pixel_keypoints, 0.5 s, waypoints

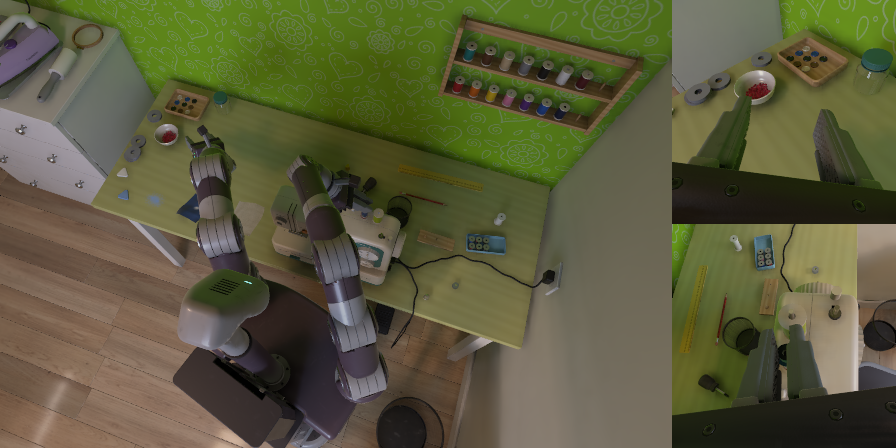R 82 -51 1236, 72 34 61, -9 91 -41, 12. L -463 -286 1537, -54 -50 68, 84 -33 43, 56. Base. Camera 1464, -1 -40 -92

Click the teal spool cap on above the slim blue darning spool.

R497444498529459501529481497 L375393500 B500500500
